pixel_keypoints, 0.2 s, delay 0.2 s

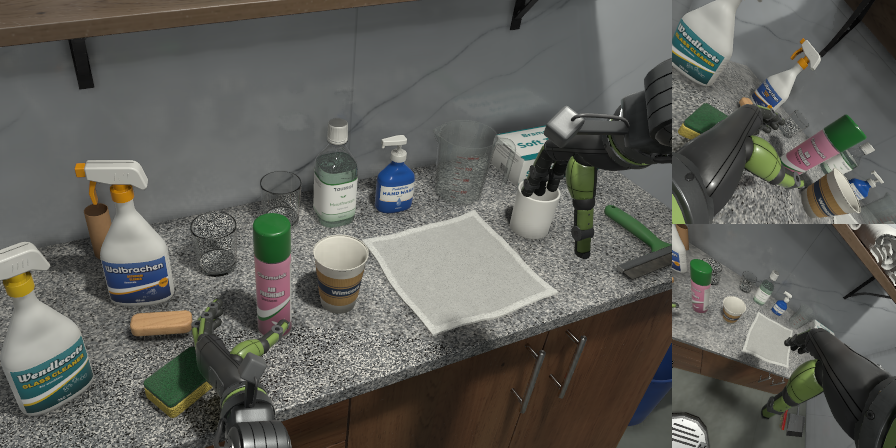R 253 -10 730, -4 79 61, -22 -60 77, 96, tips 15 -12 123, 21 106 124, 4 106 125, -13 107 122, -28 104 102. L -126 134 911, 32 -47 82, 95 22 -24, 88, tips 15 5 124, 21 -98 125, 4 -98 125, -12 -99 122, -28 -99 105. Camera 775, 4 -79 -61

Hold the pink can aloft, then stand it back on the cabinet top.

R746347500743533500695444500 L381704524447637524391613519t500489500i500506500m500510500r500511500l501508503
